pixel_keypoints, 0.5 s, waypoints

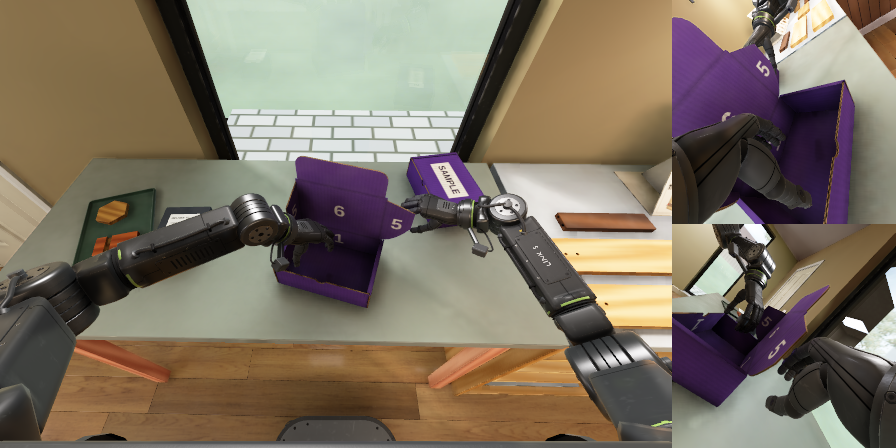R 170 1 681, -51 36 78, -78 -57 -24, 30, tips 13 18 105, 17 61 105, 3 61 105, -10 61 102, -23 63 91. L -51 70 656, 0 61 79, -86 41 -32, 71, tips 13 3 105, 17 -80 105, 4 -81 105, -11 -81 102, -24 -81 89. Base. Head 0 52. Camera 1519, 0 -61 -79

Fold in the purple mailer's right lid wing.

R614474486581514494565490496t500500500i500500500m500500500r500500500l500500500 L475523619460575605495550602t500499500i501500501m500499500r500501500l500500501 B500500500
